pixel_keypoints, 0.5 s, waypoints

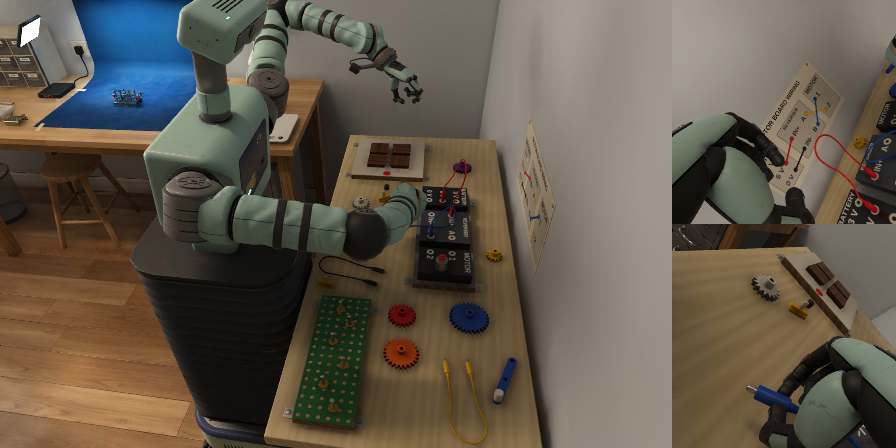R 158 27 1297, 0 78 63, 7 -62 78, 1, tips 15 28 90, 16 47 91, 6 37 55. L 192 -314 1268, 28 84 46, -72 -14 68, 14, tips 14 -21 91, 14 -59 92, 5 -36 63. Base. Camera 907, -6 -76 -64

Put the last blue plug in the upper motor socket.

R559430473566493465567489461t502511495i502490494m500500499 L562252500565320502578320498t500500500i500500500m500500500 B500500500
